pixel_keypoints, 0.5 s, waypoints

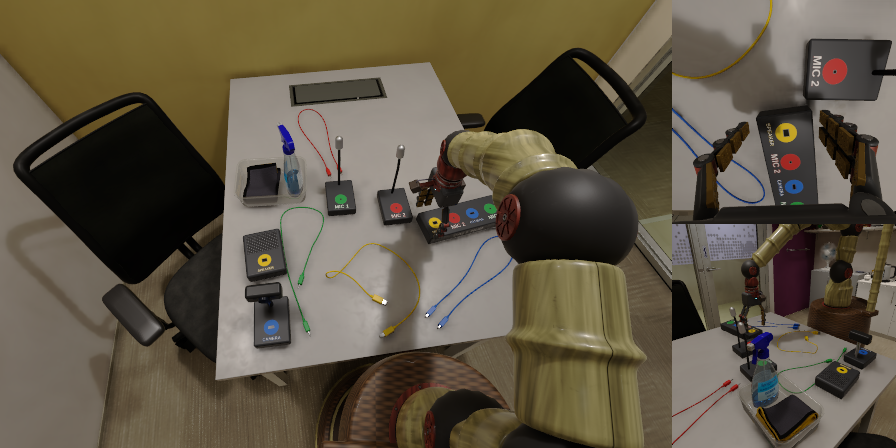R 274 -15 928, 1 53 85, -19 -83 52, 103. Base. Head 3 58. Camera 855, 0 -53 -85

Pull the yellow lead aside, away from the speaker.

R556472474552522495547495460 B500500500 E499500
